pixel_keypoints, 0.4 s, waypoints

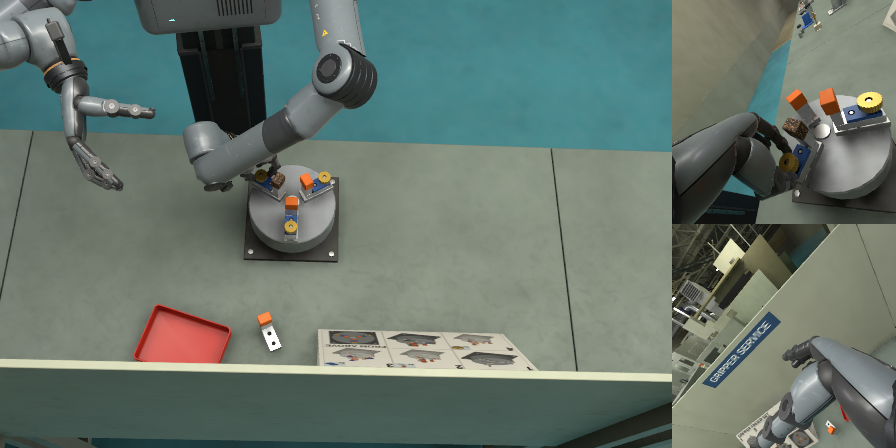R -315 -117 1138, 90 42 11, -41 91 -11, 96, tips 17 -13 122, 29 106 123, 6 107 125, -18 107 121. L -170 -114 1668, -4 40 92, -89 41 -22, 11, tips 16 -27 123, 25 -66 125, 6 -44 73, -13 -40 66. Camera 1641, 5 -39 -92

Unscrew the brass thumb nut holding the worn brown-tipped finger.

R221334500311334500278435500 L421385500422429500425418500t501492498i499508498m500500496r500500496
